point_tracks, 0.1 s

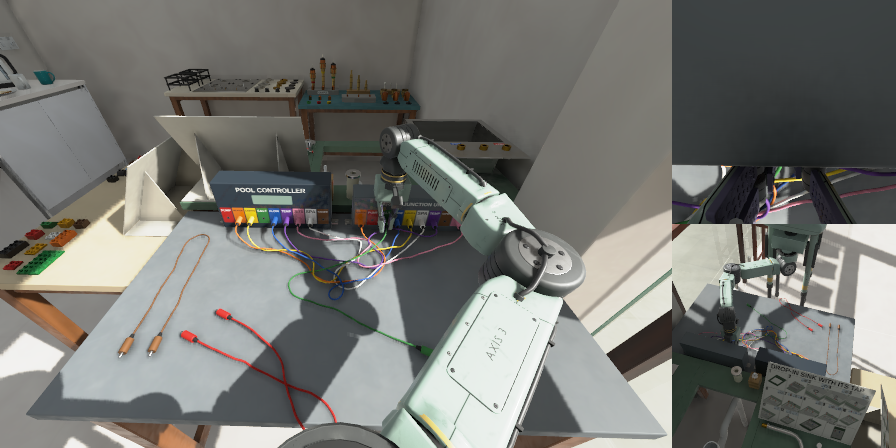R 144 -2 741, 0 76 65, 100 1 -1, 13. Base. Camera 516, 0 -78 -63
0: (390.7, 187.0, 0.663)
1: (379.2, 222.3, 0.741)
2: (390.6, 222.4, 0.741)
base: (0.000, 0.000, 0.000)

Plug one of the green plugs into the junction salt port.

0: (390.6, 186.8, 0.664)
1: (376.7, 222.1, 0.742)
2: (393.0, 222.2, 0.742)
